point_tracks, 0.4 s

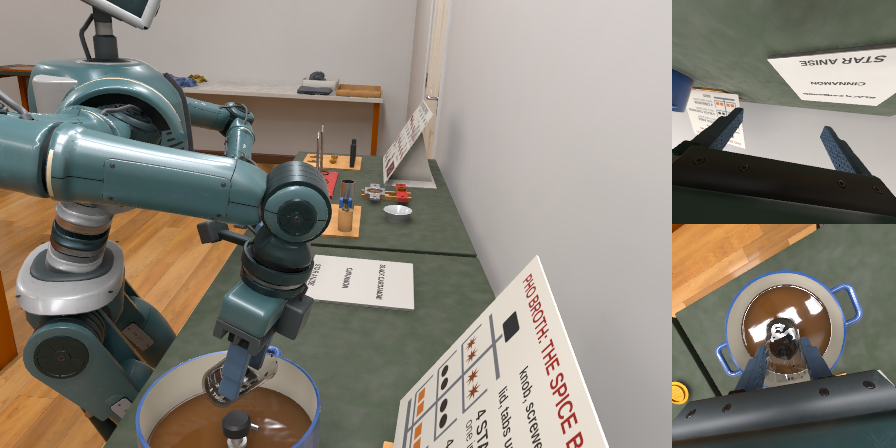R -100 159 556, -30 86 41, 31 -32 90, 45. L -80 28 1084, 67 68 -30, 61 -26 75, 108. Base. Camera 531, 4 -93 -36
0: (270.5, 279.3, 0.507)
1: (227.2, 388.3, 0.526)
2: (256.0, 353.5, 0.585)
10: (261.6, 198.4, 1.120)
11: (316.5, 228.1, 1.132)
12: (276.1, 245.4, 1.036)
base: (0.000, 0.000, 0.000)

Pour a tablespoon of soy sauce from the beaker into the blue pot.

0: (240.7, 266.3, 0.511)
1: (230.8, 384.2, 0.526)
2: (256.2, 353.6, 0.578)
